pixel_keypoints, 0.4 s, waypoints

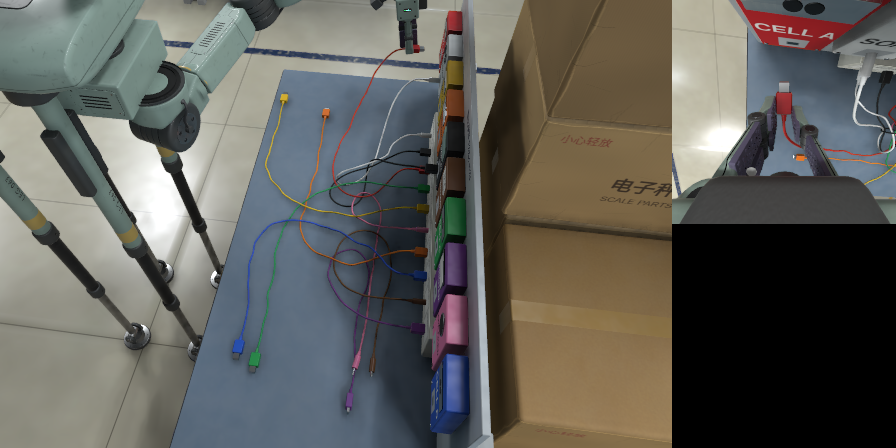R 188 -464 1261, 16 57 81, -3 82 -57, 19. Base. Camera 975, 0 -57 -82

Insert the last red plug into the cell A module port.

R581174509583235503583242512 B500500500
